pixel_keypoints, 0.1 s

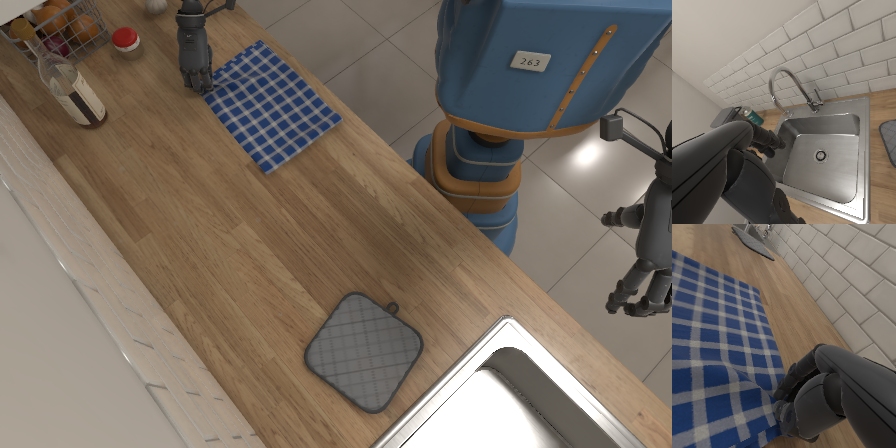R -313 -347 1193, 0 40 92, -6 91 -40, 0, tips 19 44 120, 25 58 124, 6 61 124, -13 55 121. L 365 49 633, 0 38 92, 6 -92 38, 96, tips 17 13 122, 29 -106 123, 6 -107 125, -18 -107 121. Camera 990, 0 -38 -92

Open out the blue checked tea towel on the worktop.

R359231494373280495372290495t504527485i498478490m500487494r500500500 L836502500
